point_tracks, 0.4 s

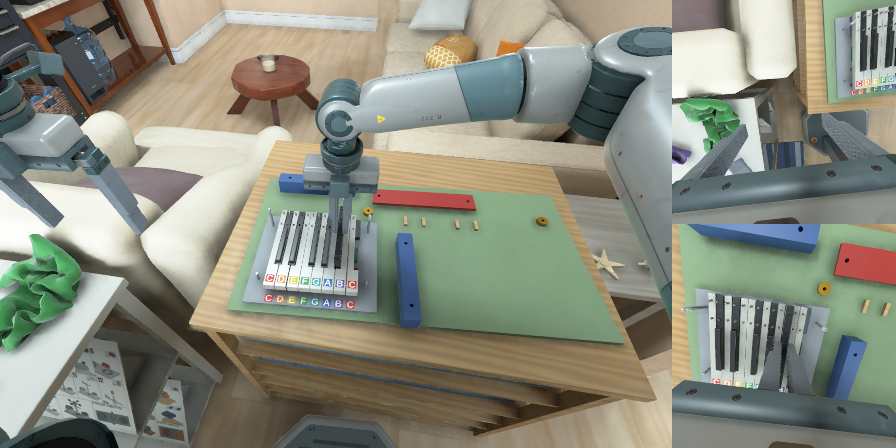R 9 4 641, 0 66 75, 100 7 -6, 10. L -365 -6 460, 0 64 77, 100 7 -6, 128. Base. Camera 587, 0 -64 -77
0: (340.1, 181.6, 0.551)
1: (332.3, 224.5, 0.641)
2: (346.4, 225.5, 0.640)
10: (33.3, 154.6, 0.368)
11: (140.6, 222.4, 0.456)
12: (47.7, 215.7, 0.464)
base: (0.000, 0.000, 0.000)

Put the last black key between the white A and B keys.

0: (340.2, 185.6, 0.557)
1: (334.9, 227.7, 0.648)
2: (344.3, 228.3, 0.647)
10: (33.3, 154.7, 0.368)
11: (140.6, 222.5, 0.456)
12: (47.7, 215.7, 0.464)
